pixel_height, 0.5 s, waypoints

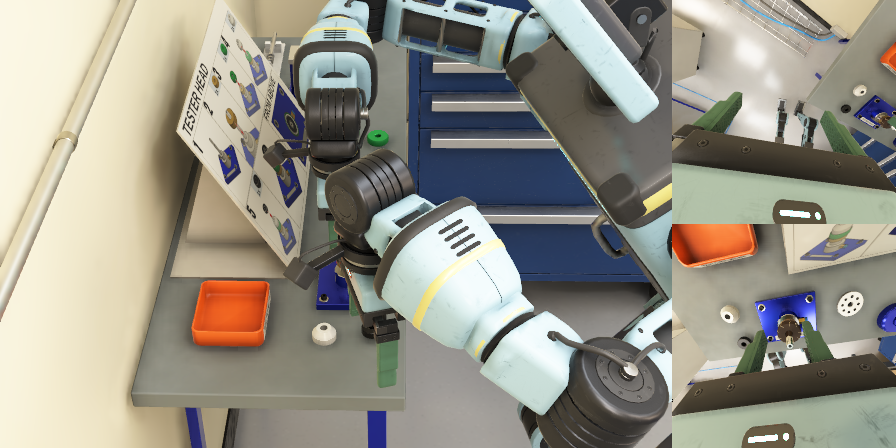R -28 995 1259, 0 100 0, 0 0 100, 50. L 14 880 926, 0 100 0, -24 0 97, 110. Base. Camera 1091, -2 61 79, 100 3 0

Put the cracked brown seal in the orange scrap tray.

R347248070500500499500 L371338211 B500500500
